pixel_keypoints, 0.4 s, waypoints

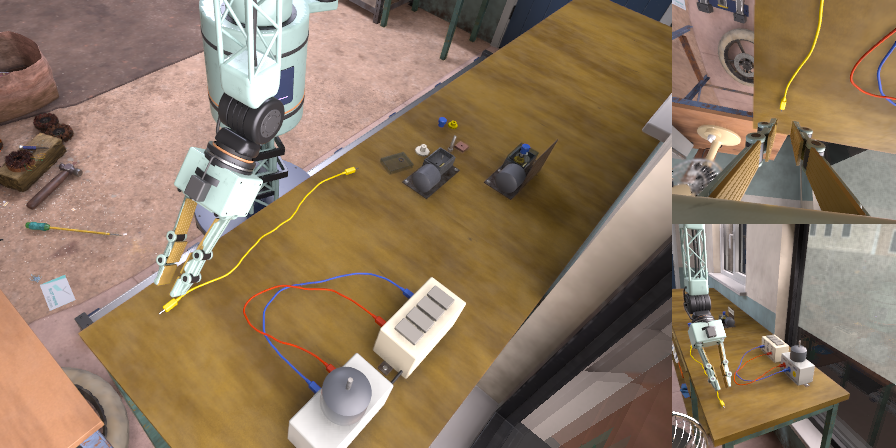R -301 101 914, -46 87 20, 81 50 -32, 28. Base. Camera 885, 11 -63 -77

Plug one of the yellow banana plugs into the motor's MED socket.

R367527549331592549348614548
